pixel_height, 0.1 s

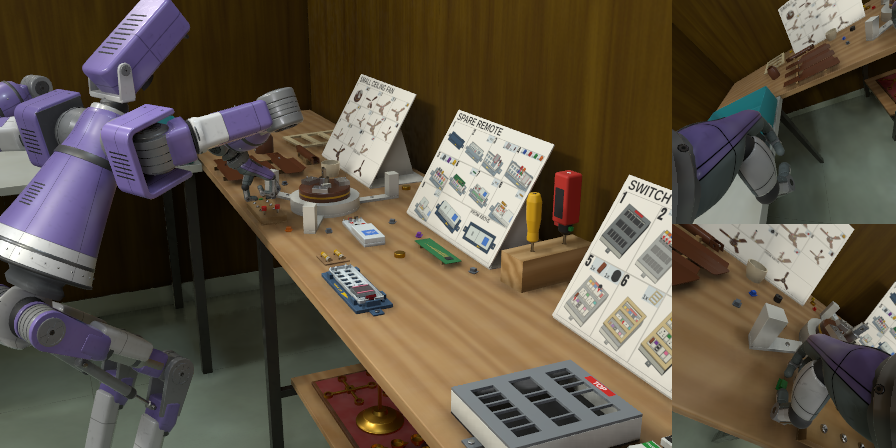R -227 694 2146, 0 100 0, 96 0 26, 11, tips 18 28 106, 18 65 108, 6 44 74, -10 40 66. L -773 568 2332, 0 100 -1, -72 0 -70, 5, tips 17 -32 107, 18 -61 108, 7 -44 74, -10 -40 66. Base. Camera 696, -1 34 94, 100 3 0

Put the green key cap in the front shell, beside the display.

R261202002500500500494t500505500i501495500m500500500r500500500 L081147127500500500501t500500500i500500500m500500500r500499499 B500500500
